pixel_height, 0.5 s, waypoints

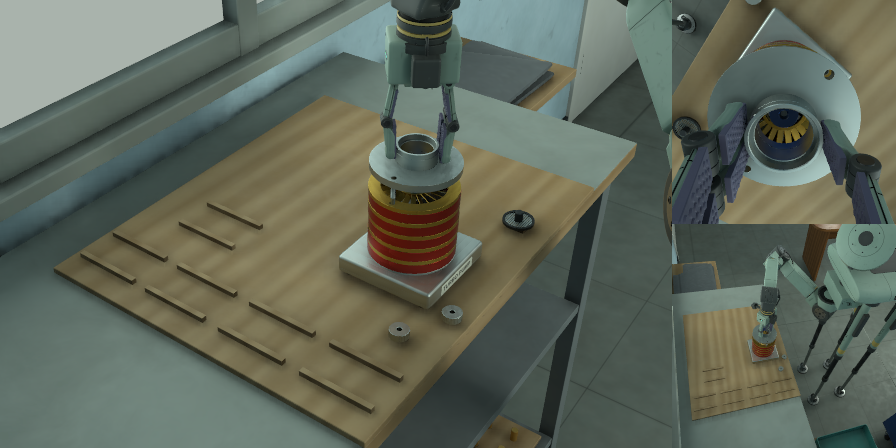R 99 575 964, 0 100 0, -100 0 -3, 53. Base. Camera 780, 0 59 81, 100 1 0

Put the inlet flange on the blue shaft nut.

R416146201500501499489 B500500500
